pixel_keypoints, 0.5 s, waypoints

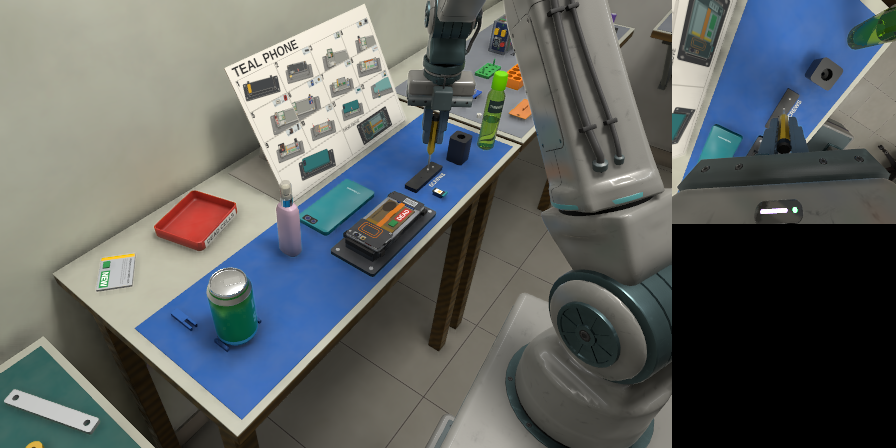R 181 -165 977, -1 75 66, 100 4 -3, 14. Base. Camera 1359, 0 -75 -67

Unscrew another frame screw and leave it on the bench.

R603282503589370503600371503 B500500500
